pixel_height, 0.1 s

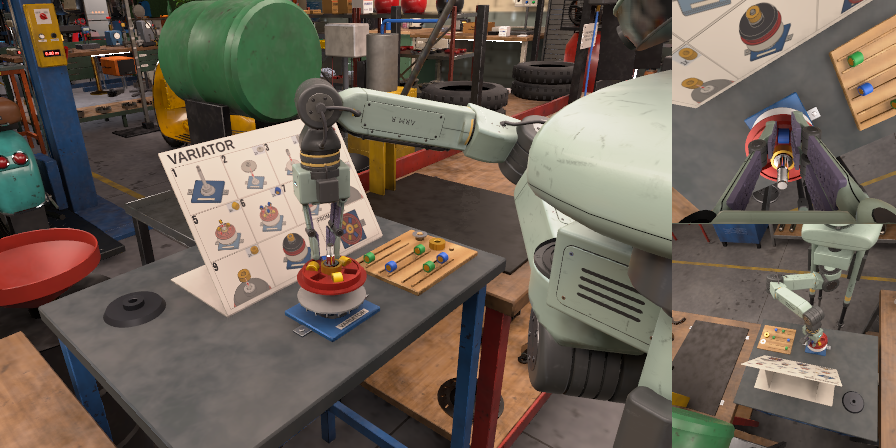R -32 394 782, 0 100 0, 96 0 29, 19. Camera 500, -1 41 91, 100 3 0

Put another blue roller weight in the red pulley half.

R323243113501498501510
